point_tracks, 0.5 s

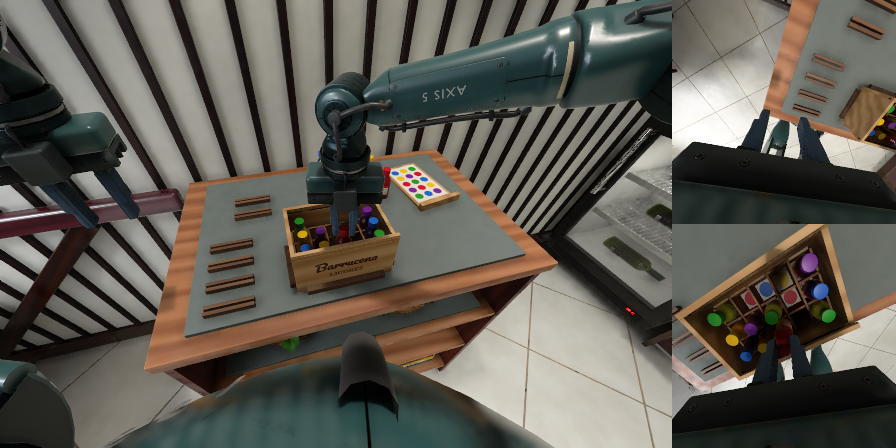R 14 6 451, 1 71 70, 100 0 -1, 18. L -307 -15 344, 0 71 71, 94 -24 24, 40. Base. Head 5 45. Camera 466, 0 -71 -71
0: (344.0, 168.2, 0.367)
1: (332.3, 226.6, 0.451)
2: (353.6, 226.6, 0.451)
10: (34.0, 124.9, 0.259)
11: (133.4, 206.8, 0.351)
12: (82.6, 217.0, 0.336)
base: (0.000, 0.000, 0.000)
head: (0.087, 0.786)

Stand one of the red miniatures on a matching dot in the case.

0: (343.8, 187.5, 0.391)
1: (328.7, 239.4, 0.475)
2: (356.9, 239.5, 0.475)
10: (34.5, 124.9, 0.259)
11: (133.6, 206.7, 0.351)
12: (82.9, 216.9, 0.337)
head: (0.085, 0.786)
